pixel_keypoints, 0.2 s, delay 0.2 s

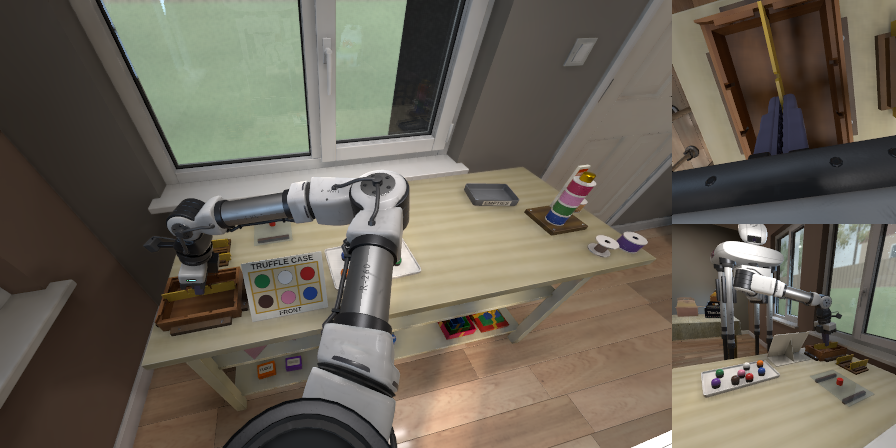R -336 158 637, -25 75 62, -21 -66 72, 2. Base. Camera 1371, 0 -74 -68

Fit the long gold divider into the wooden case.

R361549513365602515366593507 B500500500
